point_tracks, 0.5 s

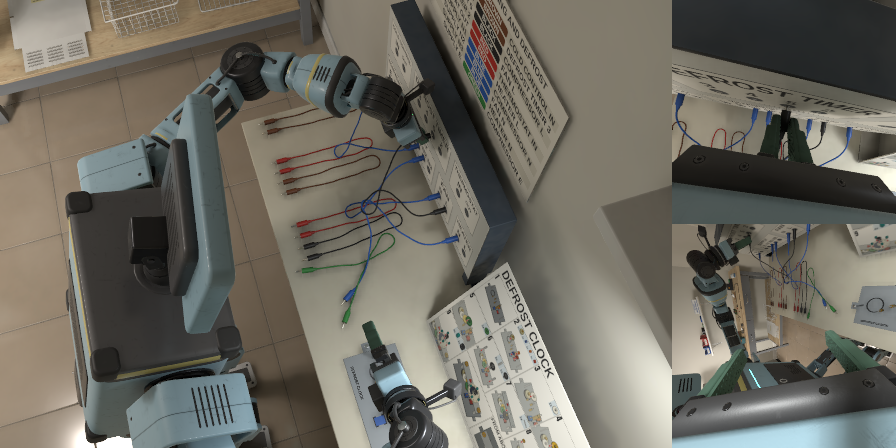R 82 226 1256, -22 -50 84, 39 74 54, 110. L 191 -198 1587, 49 25 84, 28 86 -42, 12. Base. Camera 1623, -2 -42 -91
0: (400.8, 397.7, 1.155)
1: (367.5, 325.7, 1.221)
2: (393.7, 373.0, 1.291)
10: (397.9, 114.6, 1.487)
11: (422.5, 140.6, 1.581)
12: (417.8, 129.2, 1.594)
base: (0.000, 0.000, 0.000)

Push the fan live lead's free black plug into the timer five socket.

0: (401.3, 397.5, 1.155)
1: (367.9, 325.5, 1.221)
2: (394.1, 372.8, 1.291)
10: (404.9, 113.2, 1.489)
11: (428.4, 136.9, 1.585)
12: (425.4, 129.8, 1.594)
